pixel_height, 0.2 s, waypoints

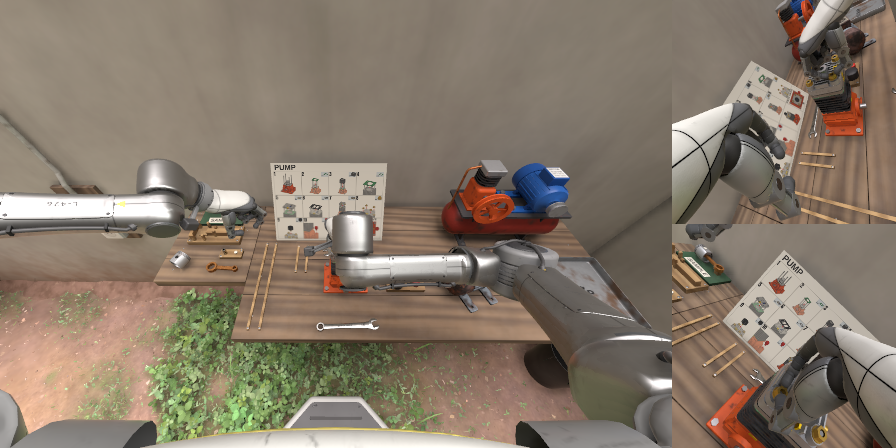R -2 558 394, 2 100 1, -19 -1 98, 3, tips 18 38 122, 19 66 124, 7 49 68, -11 47 60. L -233 504 416, 0 100 0, -79 0 -61, 13, tips 16 -30 122, 18 -72 123, 7 -47 80, -11 -43 71. Base. Head 0 49. Camera 782, 0 75 66, 100 0 0

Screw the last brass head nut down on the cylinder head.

R334248224499453499503t500497500i499503500m500500500r500499500 L248230278500501499501t500501500i500501501m499500500r500500500 B500500500
